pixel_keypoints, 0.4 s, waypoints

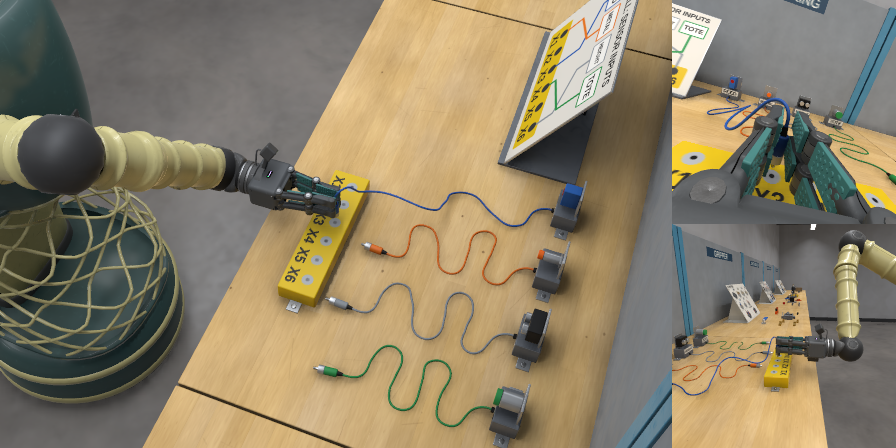R -13 -43 1604, 93 28 -23, -36 76 -54, 13. Camera 1373, 0 -58 -81

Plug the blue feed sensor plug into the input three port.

R433443504494463502490475506
